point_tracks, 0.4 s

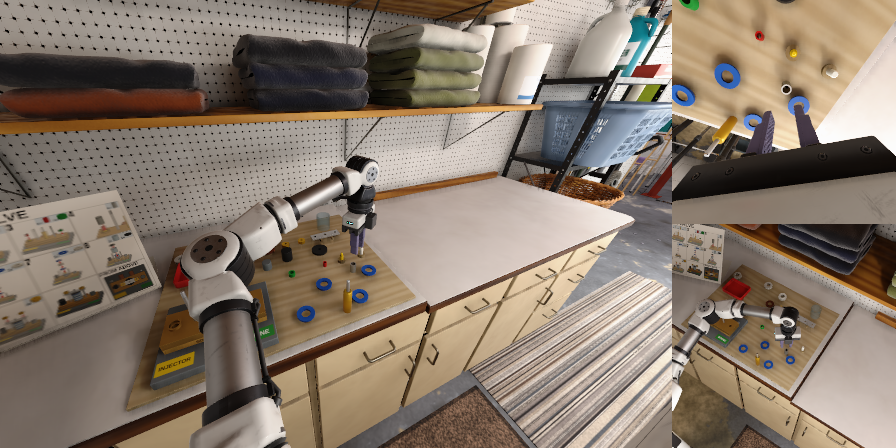R 62 65 653, 0 87 50, 49 -44 75, 29. Base. Camera 505, 0 -86 -51
0: (358.5, 208.5, 0.593)
1: (352.6, 249.8, 0.635)
2: (359.7, 241.2, 0.672)
base: (0.000, 0.000, 0.000)

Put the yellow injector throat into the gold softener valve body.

0: (342.6, 208.4, 0.653)
1: (339.0, 246.5, 0.693)
2: (344.3, 238.3, 0.733)
